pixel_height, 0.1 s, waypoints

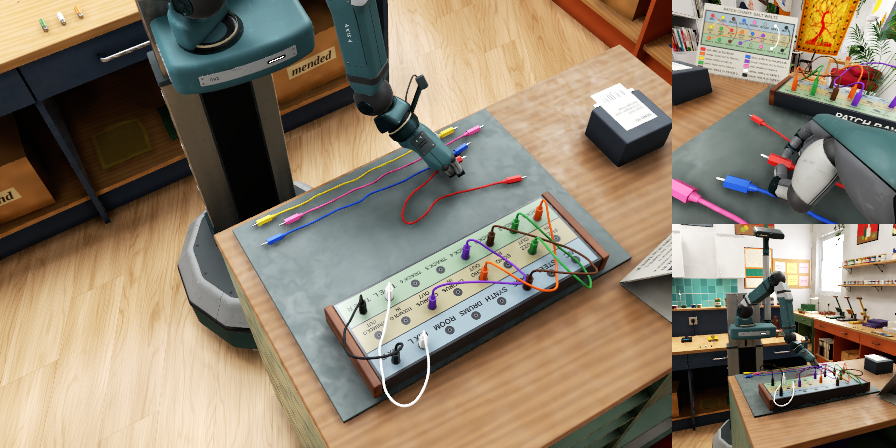R 161 1122 935, 47 85 24, 47 0 -89, 1, tips 18 34 107, 18 55 110, 7 45 63. Base. Camera 1147, -6 81 58, 100 7 0

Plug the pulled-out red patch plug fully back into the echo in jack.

R454165024500500500499t500504498i501492496m500500500 B500500500
